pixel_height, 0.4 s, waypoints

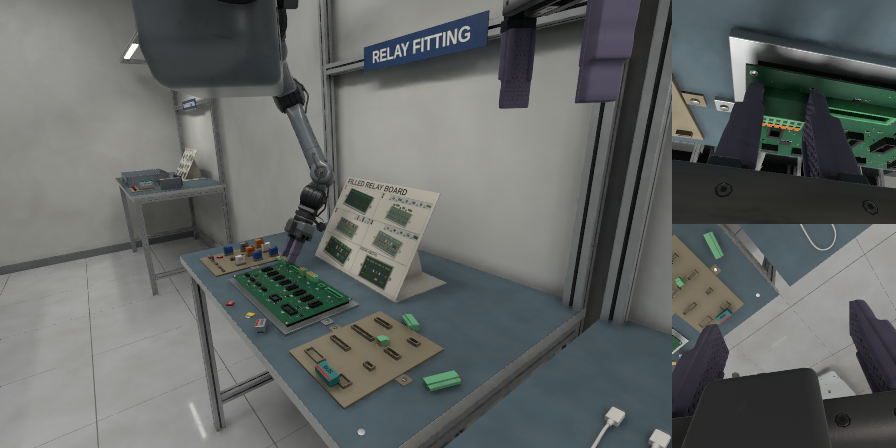R 194 -19 339, 0 100 0, 13 0 -99, 94. L -168 406 1052, -41 86 -29, 58 0 -82, 31. Base. Camera 443, -1 28 96, 100 4 0

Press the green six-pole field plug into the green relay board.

R549091462 L287257037499500500515 B500500500
